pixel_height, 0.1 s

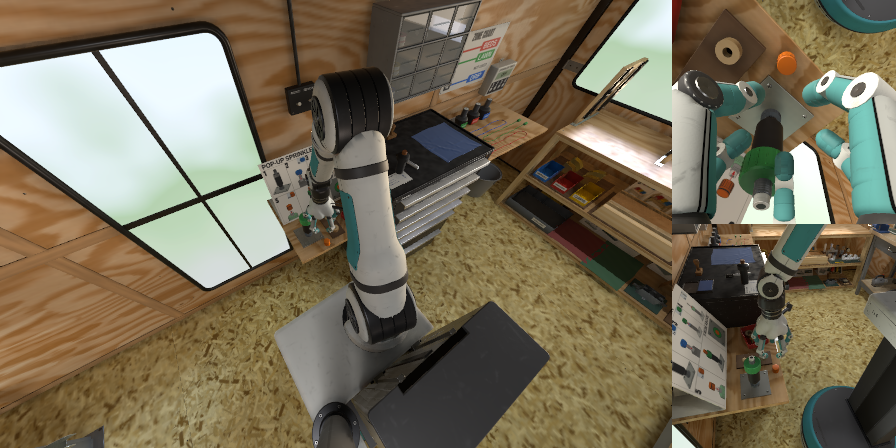R -54 760 539, 0 100 0, -93 0 -37, 58, tips 0 -37 147, 35 -12 146, 22 30 147, -22 30 147, -36 -12 146. Camera 912, 0 82 58, 100 0 0

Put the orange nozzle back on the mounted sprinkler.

R324229110500484500501t500500500i500500500m500500500r500500500l500500500
